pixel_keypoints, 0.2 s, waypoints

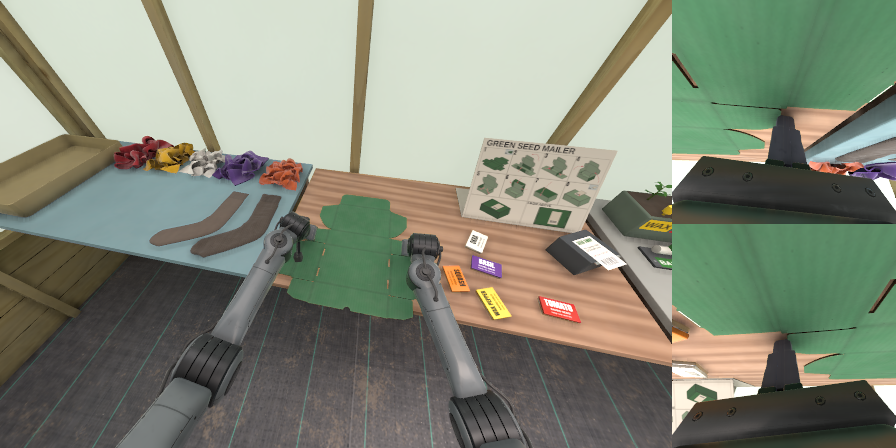R 272 91 805, 22 14 97, -97 -8 23, 0. L -111 32 859, 2 11 99, -97 -22 5, 0. Base. Camera 672, 0 -68 -74

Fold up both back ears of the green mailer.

R582534499580538501571536502 L464507500467510500475513498 B500500500
